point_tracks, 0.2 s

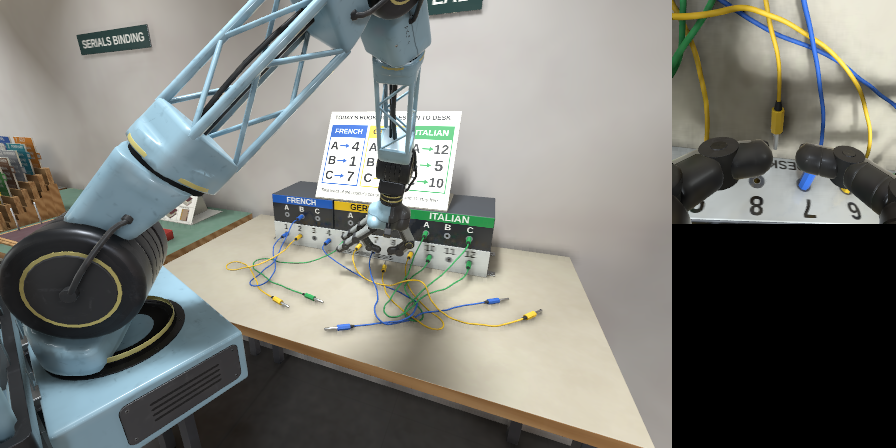R 140 82 970, -2 81 59, -97 -15 17, 16, tips 0 -21 158, 30 124 157, 0 19 160, -30 122 159. Base. Camera 501, -2 -93 -36
0: (387.4, 217.3, 0.900)
1: (389.0, 252.0, 0.967)
2: (376.7, 250.0, 0.973)
3: (0.000, -0.021, 0.158)
4: (0.030, 0.124, 0.157)
5: (0.000, 0.019, 0.160)
6: (-0.030, 0.122, 0.159)
base: (0.000, 0.000, 0.000)

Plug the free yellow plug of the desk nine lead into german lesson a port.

0: (386.4, 227.5, 0.909)
1: (388.5, 261.1, 0.976)
2: (376.4, 259.1, 0.983)
6: (-0.030, 0.126, 0.156)
